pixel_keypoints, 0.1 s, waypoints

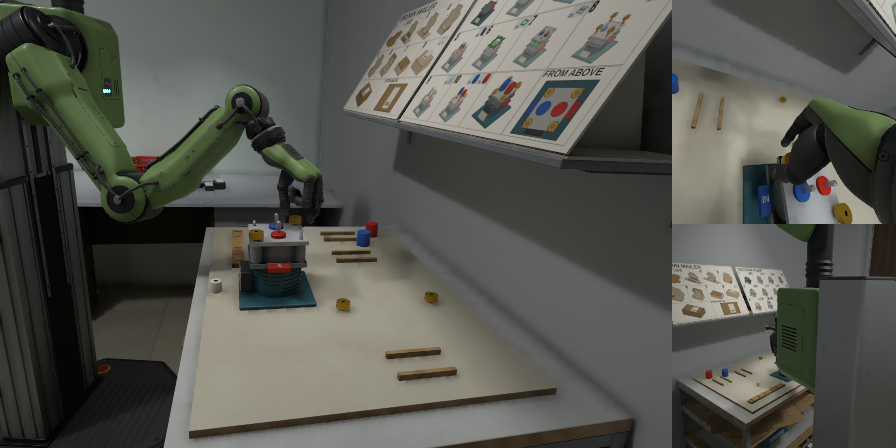R -71 -19 800, -7 95 31, 95 16 -28, 17, tips 15 24 124, 15 69 125, 6 43 74, -10 40 66. Base. Camera 1193, 7 -95 -30

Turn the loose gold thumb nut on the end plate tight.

R457392494447483493463486494t500501500i500500500m500500500r500500500 B500500500
